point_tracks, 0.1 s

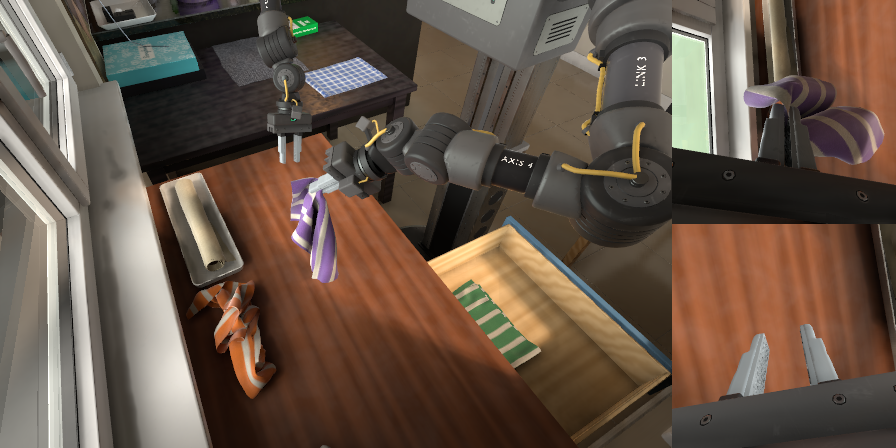R -129 -184 1045, -4 93 37, -85 16 -50, 32. L -38 -71 752, -73 27 62, 67 44 59, 2. Camera 1606, -1 -65 -76
0: (288.8, 112.5, 1.000)
1: (297.3, 156.4, 1.058)
2: (280.3, 157.8, 1.032)
10: (362.6, 165.5, 0.678)
11: (320.1, 190.4, 0.759)
12: (312.3, 184.8, 0.746)

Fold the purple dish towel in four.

0: (284.4, 112.6, 0.988)
1: (296.6, 157.1, 1.038)
2: (279.1, 159.2, 1.013)
10: (359.9, 172.2, 0.666)
11: (320.0, 192.3, 0.757)
12: (311.6, 185.4, 0.744)
